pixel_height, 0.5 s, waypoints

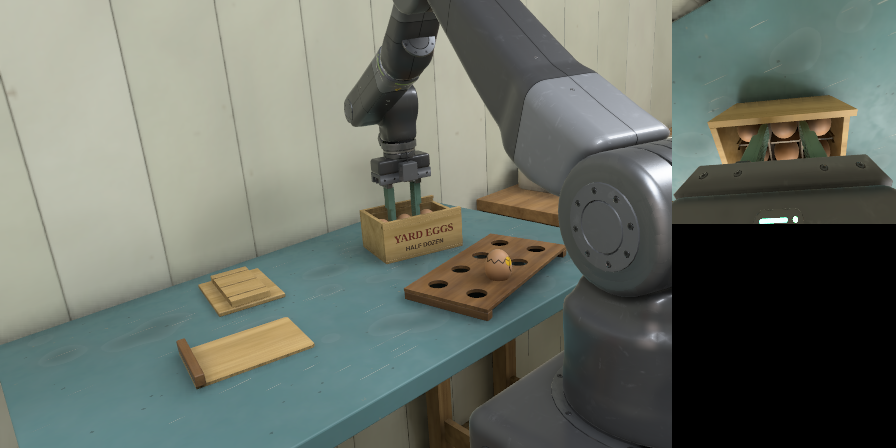R 102 342 1091, 0 100 0, 94 0 33, 43. Base. Camera 405, -3 30 95, 99 11 0

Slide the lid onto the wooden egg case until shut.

R401200093500497500500 B500500500
